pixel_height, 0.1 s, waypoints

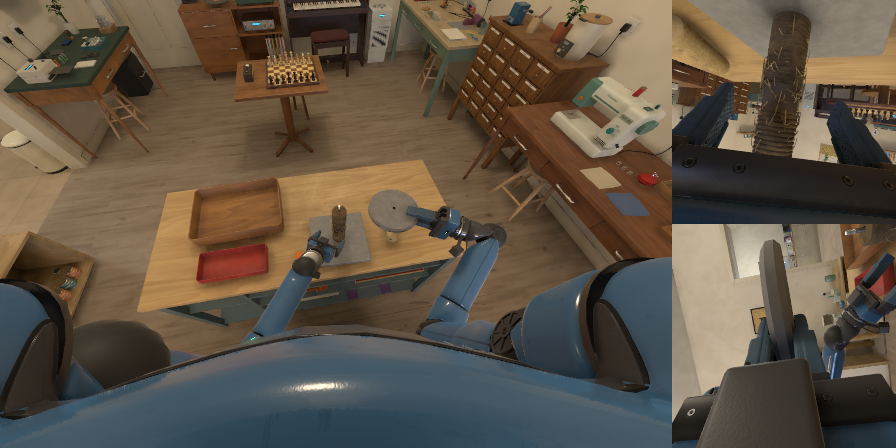R 217 552 360, -94 0 33, 0 100 0, 22. L -22 800 404, 34 57 75, -91 0 41, 94. Base. Camera 961, 0 86 51, 100 0 0

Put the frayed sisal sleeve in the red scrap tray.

R409213409500500500478 L330238159499499500500
